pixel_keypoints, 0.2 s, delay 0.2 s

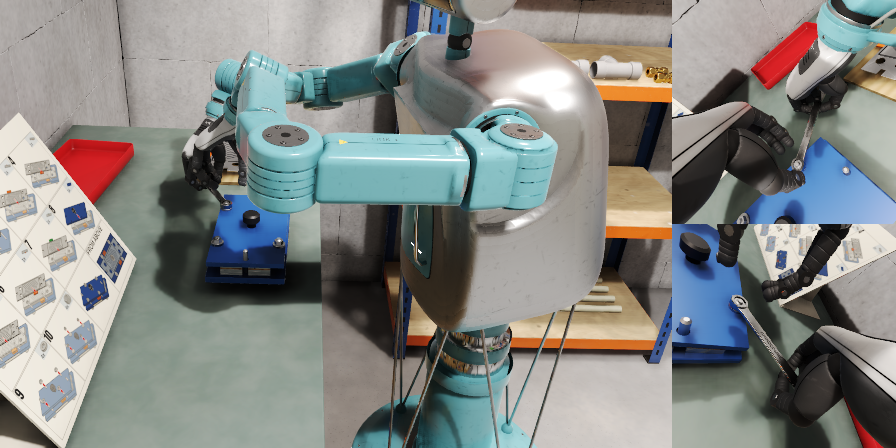R -256 -68 1314, -5 87 49, -66 34 -67, 0, tips 18 40 106, 19 50 107, 7 45 63. L -193 -80 1199, 13 80 58, 98 -3 -18, 34, tips 15 -22 125, 24 -72 126, 6 -72 126. Base. Camera 635, 5 -87 -49

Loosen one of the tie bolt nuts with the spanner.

R366361500374443501364450498t501507496i501494496m500500501 L381329535409427489391426519t500501500i500500500m500500500 B500500500
